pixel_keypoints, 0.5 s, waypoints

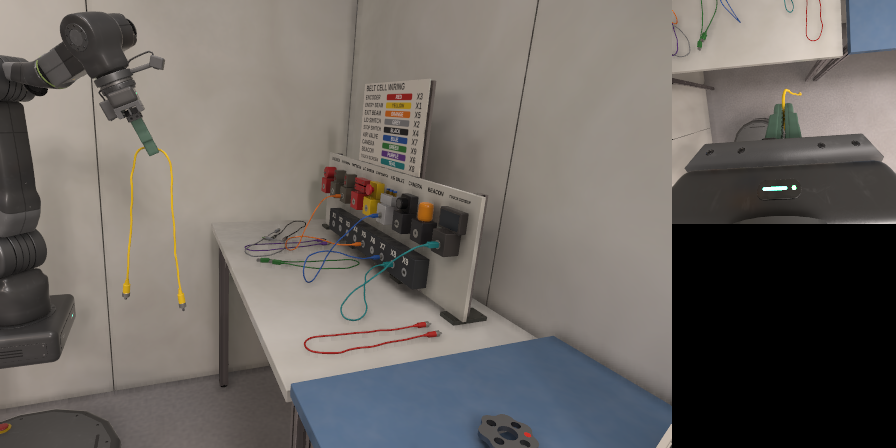R -375 -153 865, 33 86 39, 37 26 -89, 3. Base. Camera 1328, 7 -97 -25

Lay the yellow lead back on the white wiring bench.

R285300500316386497316387503 B551501501
